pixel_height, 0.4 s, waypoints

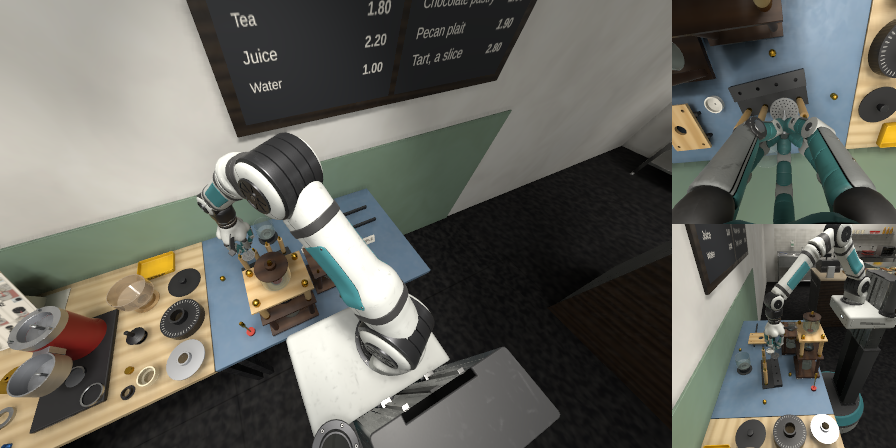R -343 711 446, 0 100 0, -81 0 59, 7, tips 0 -10 147, 10 -3 147, 7 10 146, -7 10 147, -11 -3 146. Base. Head -25 52. Camera 972, 0 79 62, 100 0 0

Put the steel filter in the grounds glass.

R281230318500500500493t500513492i483505489m490486489r512484488l516506489 B500500500
